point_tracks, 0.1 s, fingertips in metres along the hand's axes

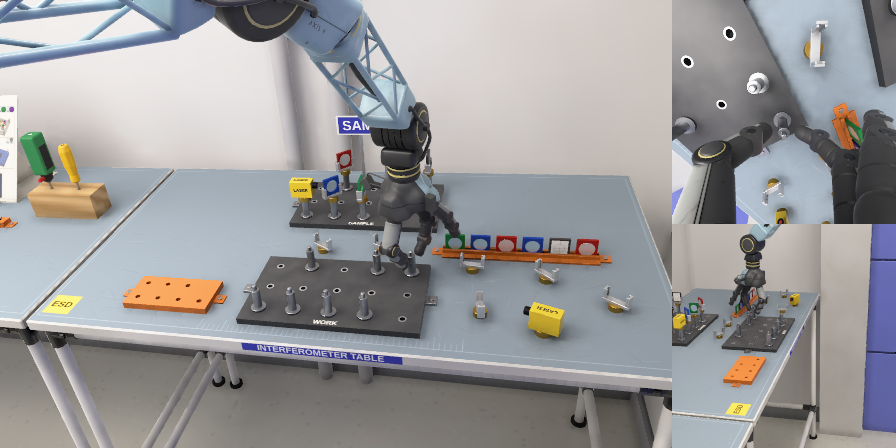R 149 57 1180, 14 82 55, 69 -48 54, 29, tips 0 -28 176, 30 109 170, 0 25 178, -30 105 171. Base. Camera 737, -10 -85 -52
0: (405.6, 200.5, 1.114)
1: (402.3, 257.9, 1.167)
2: (417.7, 245.4, 1.194)
3 thumb: (0.000, -0.028, 0.176)
4 index: (0.030, 0.109, 0.170)
5 middle: (0.000, 0.025, 0.178)
6 ring: (-0.030, 0.105, 0.171)
base: (0.000, 0.000, 0.000)

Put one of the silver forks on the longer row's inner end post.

0: (405.3, 189.3, 1.102)
1: (398.7, 250.4, 1.149)
2: (420.6, 233.0, 1.187)
3 thumb: (0.000, -0.040, 0.176)
4 index: (0.030, 0.116, 0.165)
5 middle: (0.000, 0.036, 0.178)
6 ring: (-0.030, 0.120, 0.160)
